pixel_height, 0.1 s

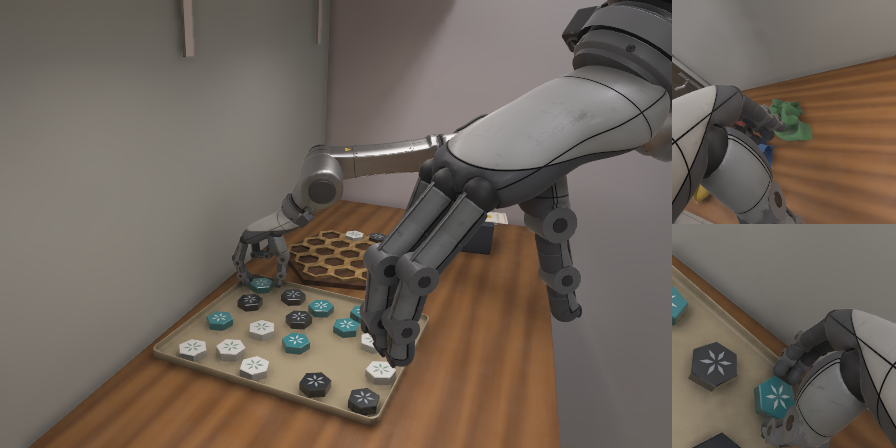R -122 487 960, 0 100 0, -97 0 24, 44, tips 14 21 134, 26 81 136, 7 81 135, -11 44 71. L 92 163 293, 0 100 0, 95 0 32, 104, tips 9 10 133, 25 -112 135, 6 -113 135, -11 -113 131. Base. Camera 514, 2 36 93, 100 -4 0

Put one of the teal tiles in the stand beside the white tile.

R262279023500500500490t501505500i500494500m500495500r500500500 L475307351 B500500500
